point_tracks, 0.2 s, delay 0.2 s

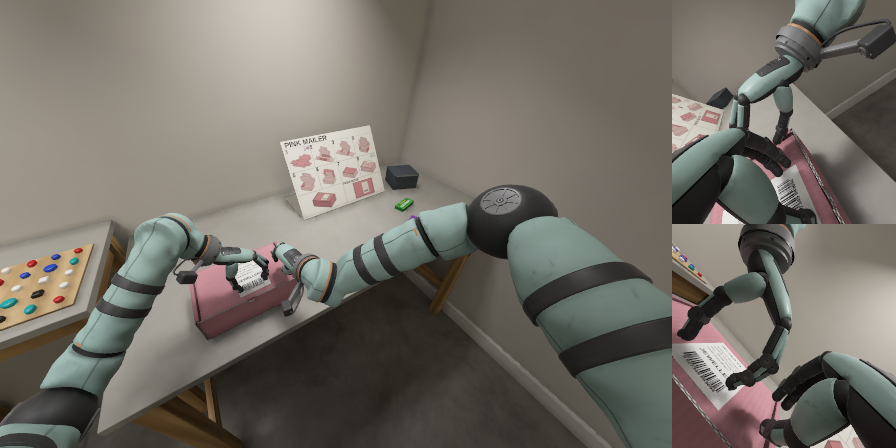R -140 101 572, -36 39 85, -54 -83 15, 20, tips 13 23 104, 17 55 105, 3 56 106. L -200 138 535, 14 86 50, -78 41 -47, 46, tips 13 -10 104, 18 -69 105, 4 -68 105. Base. Camera 543, 0 -78 -62
0: (288.7, 249.0, 0.470)
1: (284.0, 269.5, 0.569)
2: (276.1, 256.0, 0.575)
3: (0.013, 0.023, 0.104)
4: (0.017, 0.055, 0.105)
5: (0.003, 0.056, 0.106)
10: (232.7, 239.6, 0.475)
11: (237.8, 288.3, 0.519)
12: (264.3, 273.6, 0.551)
13: (0.013, -0.010, 0.104)
14: (0.018, -0.069, 0.105)
15: (0.004, -0.068, 0.105)
base: (0.000, 0.000, 0.000)

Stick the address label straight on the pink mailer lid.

0: (298.0, 236.2, 0.454)
1: (294.6, 264.6, 0.551)
2: (280.4, 240.9, 0.561)
3: (0.013, 0.006, 0.104)
4: (0.017, 0.073, 0.105)
5: (0.003, 0.072, 0.105)
10: (213.7, 235.9, 0.442)
11: (215.4, 291.1, 0.481)
12: (254.7, 270.1, 0.523)
13: (0.013, 0.001, 0.104)
14: (0.018, -0.080, 0.105)
15: (0.004, -0.080, 0.105)
